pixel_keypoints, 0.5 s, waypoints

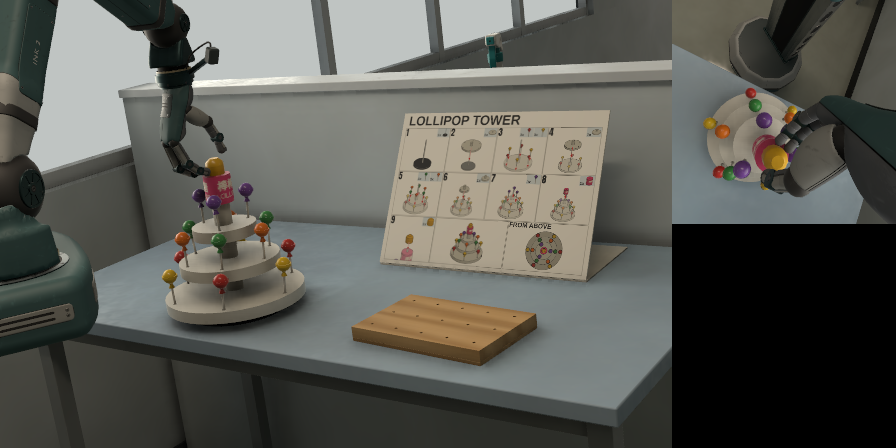R -216 -113 1772, 59 61 53, -56 78 -28, 34, tips 16 22 124, 21 71 125, 4 71 125. Base. Camera 598, -13 -96 -26

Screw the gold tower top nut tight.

R340332488383382503370422496t500500500i500500500 B500500500
